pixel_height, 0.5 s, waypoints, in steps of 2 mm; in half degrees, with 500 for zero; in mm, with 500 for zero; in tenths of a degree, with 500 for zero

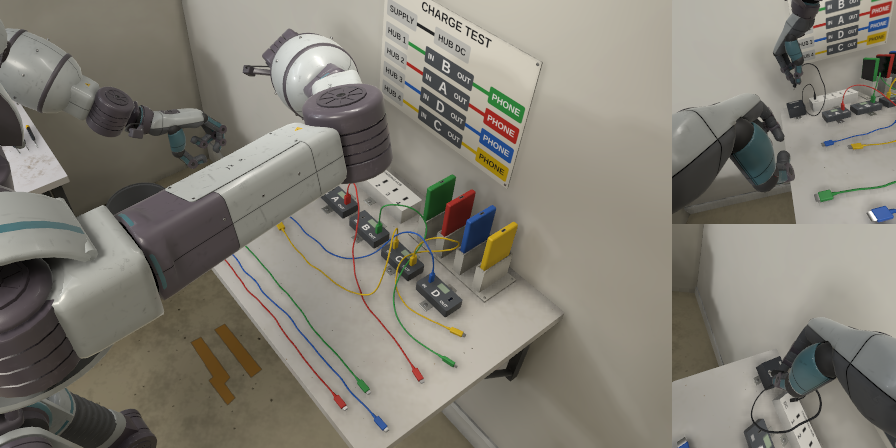R -57 896 1205, 12 99 -5, 28 2 96, 0, tips 27 45 153, 24 71 155, 9 54 83. L -301 959 1126, 43 90 -9, -70 27 -66, 9, tips 24 -37 133, 27 -80 136, 9 -54 93. Base. Camera 1882, 0 73 69, 100 0 0

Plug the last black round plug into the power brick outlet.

R337105484481489462500t502514496i503486496m500500501 L225132465537518492501t500500500i500500500m500500500 B500500500
